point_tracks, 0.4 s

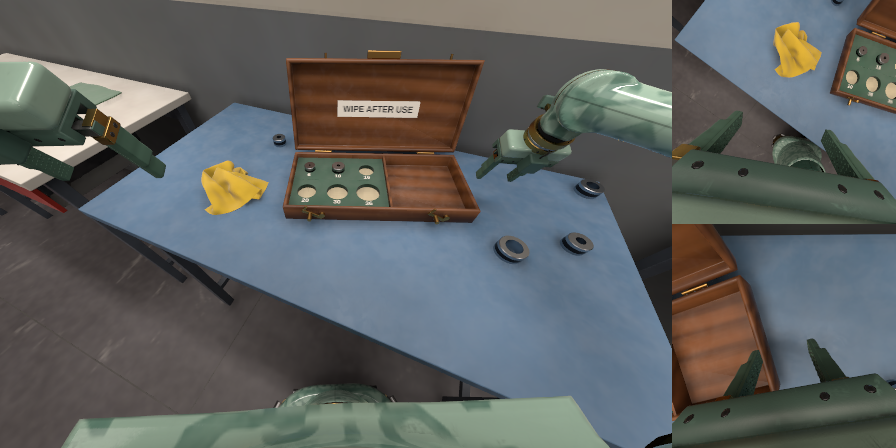R 383 -118 533, 1 31 95, 99 10 -4, 63. L -292 -71 284, -1 30 95, 100 -3 2, 110. Base. Camera 446, 0 -60 -80
0: (539.0, 139.7, 0.420)
1: (478.0, 171.8, 0.535)
2: (513.7, 174.9, 0.532)
10: (-48.1, 82.1, 0.170)
11: (157.3, 165.7, 0.286)
12: (53.2, 168.4, 0.283)
base: (0.000, 0.000, 0.000)

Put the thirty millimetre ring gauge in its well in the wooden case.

0: (597.8, 143.2, 0.410)
1: (522.6, 176.7, 0.526)
2: (564.4, 181.9, 0.517)
10: (-48.4, 82.1, 0.170)
11: (157.1, 165.7, 0.286)
12: (52.9, 168.4, 0.283)
